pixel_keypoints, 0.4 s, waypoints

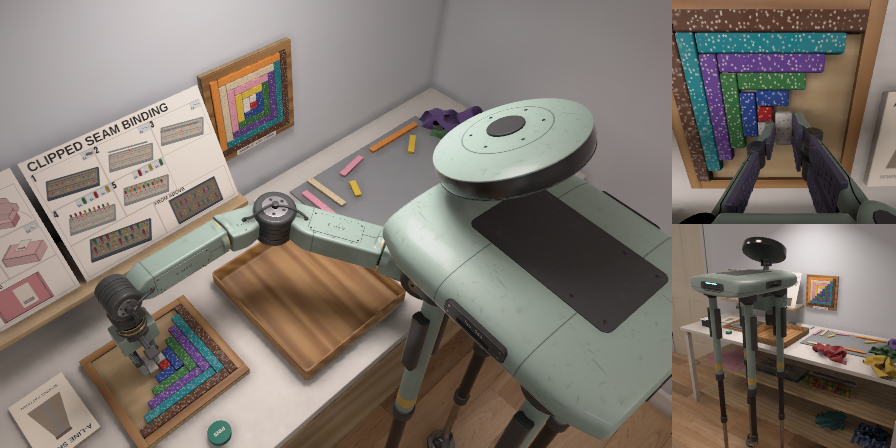R -426 307 1255, -2 67 74, -74 49 -47, 21. Base. Camera 1203, 2 -67 -74

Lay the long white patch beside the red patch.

R299658502318694500306706504 B500500500
